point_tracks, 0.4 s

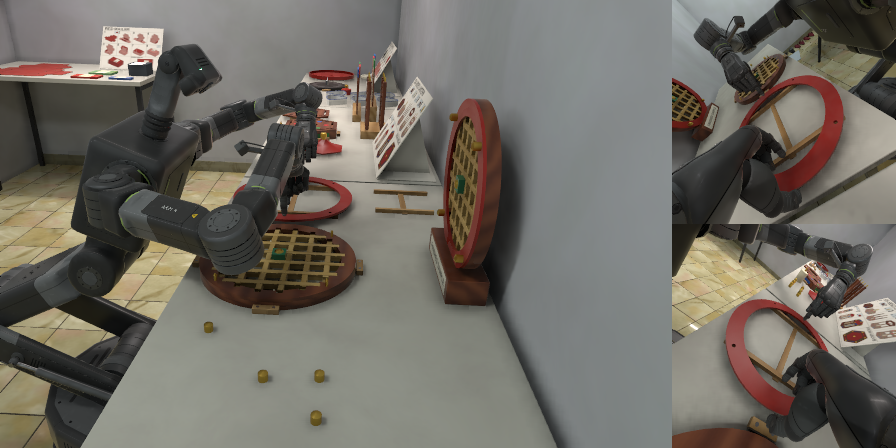R -125 -48 1264, -3 91 42, 4 -42 91, 33, tips 15 13 125, 15 79 126, 6 44 74, -10 40 66, -21 39 59. L -113 -173 1538, -4 91 42, 3 -42 91, 33, tips 15 -14 125, 15 -80 125, 6 -43 74, -10 -40 66, -22 -39 59. Base. Camera 547, 4 -91 -42
0: (284.6, 158.0, 1.213)
1: (283.7, 208.0, 1.240)
2: (286.5, 199.9, 1.288)
3: (0.015, 0.013, 0.125)
4: (0.015, 0.079, 0.126)
5: (0.006, 0.044, 0.074)
6: (-0.010, 0.040, 0.066)
7: (-0.021, 0.039, 0.059)
10: (298.3, 127.6, 1.488)
11: (298.8, 163.7, 1.562)
12: (297.1, 169.1, 1.514)
13: (0.015, -0.014, 0.125)
14: (0.015, -0.080, 0.125)
15: (0.006, -0.043, 0.074)
16: (-0.010, -0.040, 0.066)
17: (-0.022, -0.039, 0.059)
base: (0.000, 0.000, 0.000)

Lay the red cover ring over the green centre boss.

0: (285.7, 167.7, 1.228)
1: (285.1, 216.3, 1.258)
2: (287.1, 209.3, 1.298)
3: (0.015, 0.020, 0.125)
4: (0.015, 0.072, 0.126)
5: (0.007, 0.044, 0.074)
6: (-0.010, 0.040, 0.065)
7: (-0.021, 0.040, 0.059)
10: (298.2, 135.8, 1.499)
11: (298.7, 171.7, 1.569)
12: (297.4, 176.3, 1.531)
13: (0.015, -0.022, 0.125)
14: (0.015, -0.073, 0.125)
15: (0.006, -0.043, 0.075)
17: (-0.021, -0.039, 0.059)
